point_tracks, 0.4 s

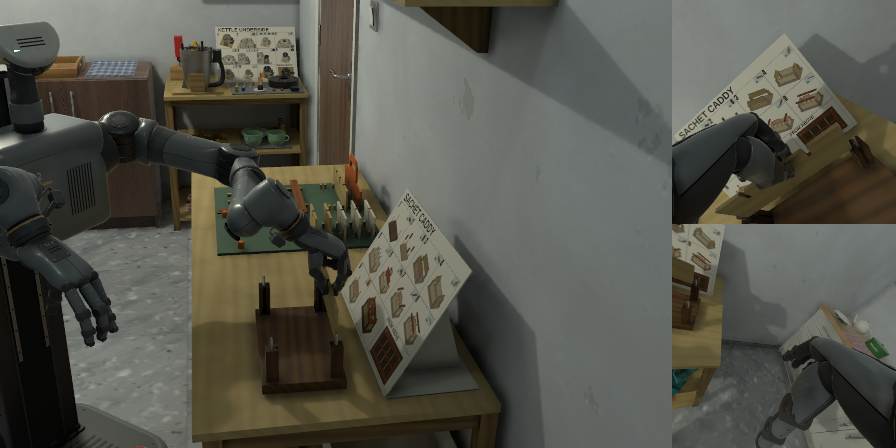R -399 145 1153, -2 91 40, 87 22 -44, 96, tips 17 -13 122, 29 106 123, 6 107 125, -18 107 121. L -13 127 1492, 4 91 42, -99 11 -13, 1, tips 17 -38 124, 24 -56 125, 6 -56 125, -14 -43 56. Base. Camera 879, 2 -91 -40
0: (67.9, 246.9, 1.104)
1: (51.2, 306.7, 1.178)
2: (104.8, 327.2, 1.127)
3: (0.017, -0.013, 0.122)
4: (0.029, 0.106, 0.123)
5: (0.006, 0.107, 0.125)
6: (-0.018, 0.107, 0.121)
10: (325.8, 232.5, 1.441)
11: (323.5, 287.1, 1.490)
12: (333.9, 285.8, 1.493)
13: (0.017, -0.038, 0.124)
14: (0.024, -0.056, 0.125)
15: (0.006, -0.056, 0.125)
16: (-0.014, -0.043, 0.056)
base: (0.000, 0.000, 0.000)

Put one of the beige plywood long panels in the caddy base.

0: (67.9, 246.8, 1.104)
1: (51.2, 306.6, 1.178)
2: (104.8, 327.1, 1.127)
10: (326.0, 235.2, 1.444)
11: (323.8, 289.6, 1.493)
12: (333.6, 288.5, 1.495)
13: (0.019, -0.052, 0.120)
14: (0.023, -0.047, 0.122)
15: (0.006, -0.052, 0.122)
16: (-0.013, -0.043, 0.056)
